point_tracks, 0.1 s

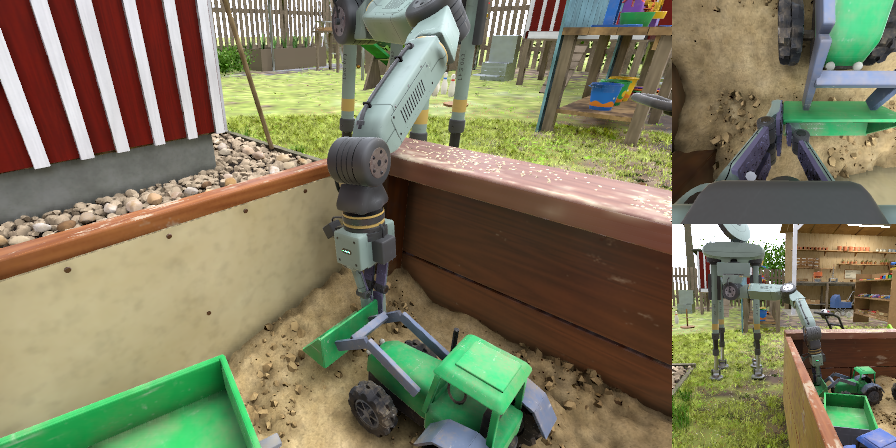R 58 139 621, 11 93 36, -71 32 -63, 3. Camera 602, 0 -89 -46
0: (364.2, 240.8, 0.579)
1: (374.4, 303.6, 0.629)
2: (365.4, 310.1, 0.614)

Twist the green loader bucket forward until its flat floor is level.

0: (364.2, 240.8, 0.579)
1: (377.9, 301.3, 0.634)
2: (361.6, 312.6, 0.609)
